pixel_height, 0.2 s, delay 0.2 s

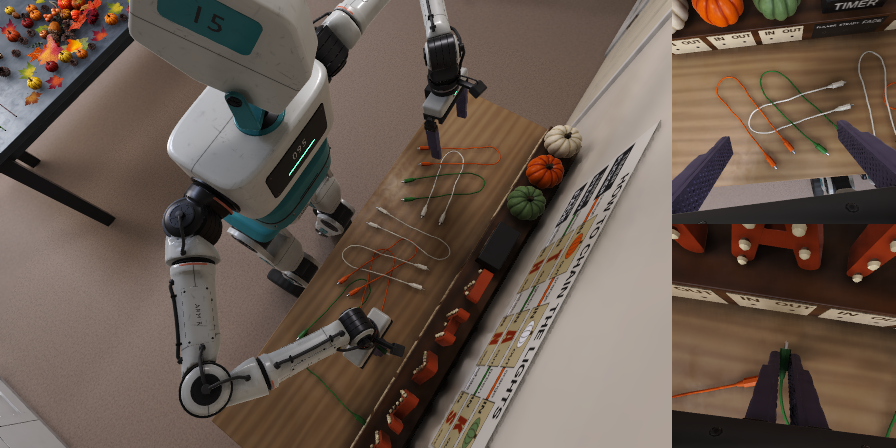R 20 1077 26, 21 97 -14, -58 0 -82, 12. L 213 905 549, 22 97 -14, -54 0 -84, 128. Base. Camera 1123, -8 94 32, 100 9 0

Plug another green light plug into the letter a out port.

R381349042500500499488 L448132218500500500500
